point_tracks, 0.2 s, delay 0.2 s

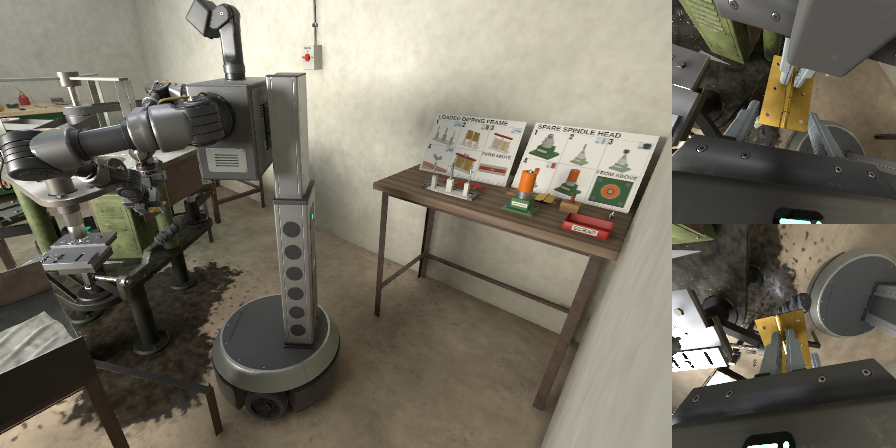R -704 -85 1331, -1 89 45, 98 -9 18, 8. L -694 -51 1288, -14 38 91, 98 -9 19, 66. Base. Camera 1330, 0 -90 -44
0: (147.1, 171.6, 1.277)
1: (150.7, 201.4, 1.328)
2: (158.3, 200.9, 1.333)
10: (139.0, 195.1, 1.178)
11: (163.4, 208.6, 1.296)
12: (138.8, 210.4, 1.280)
base: (0.000, 0.000, 0.000)

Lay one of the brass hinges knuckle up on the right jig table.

0: (147.2, 171.5, 1.277)
1: (151.8, 201.3, 1.329)
2: (157.3, 200.9, 1.332)
10: (138.8, 195.1, 1.178)
11: (162.2, 208.7, 1.295)
12: (139.8, 210.3, 1.281)
